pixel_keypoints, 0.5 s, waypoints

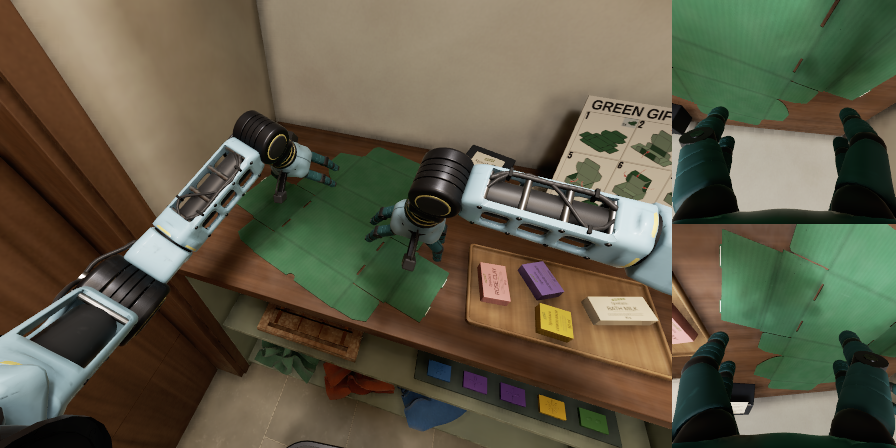R 133 27 600, 1 35 94, -96 -27 11, 112, tips 19 -66 131, 19 66 131, -19 66 131, -19 -66 131. L -69 -120 720, 23 9 97, -96 -16 24, 112, tips 19 66 131, 19 -66 131, -19 -66 131, -19 66 131. Base. Head 10 50. Camera 1426, 0 -64 -77

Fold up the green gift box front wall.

R580482508600532506533504507t500500500i500500500m500500500r500500500 L448397508442416507495425506m500500500 B553539485
